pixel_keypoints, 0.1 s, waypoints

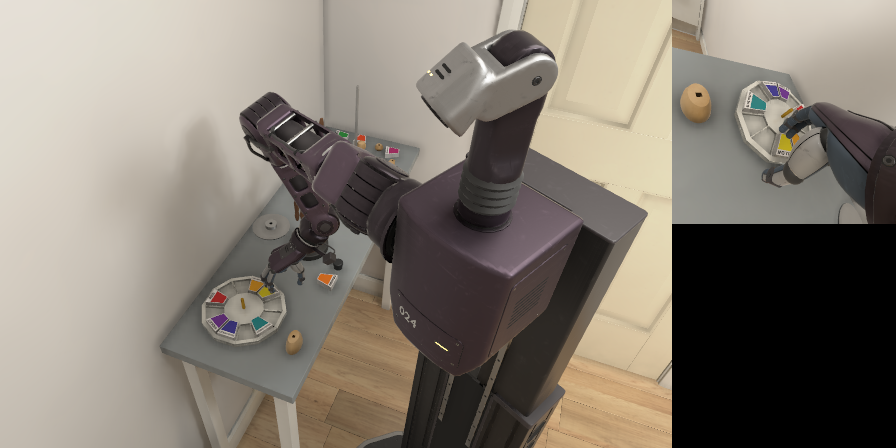R -116 139 1265, 0 72 69, -97 18 -18, 53, tips 12 7 105, 20 72 106, 5 72 106, -8 34 55, -18 33 50. Base. Camera 1042, 0 -72 -69

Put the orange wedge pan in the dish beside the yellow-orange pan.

R469526519489575515455572530t500500500i500500500m500500500r500499499l500500499 B500500500
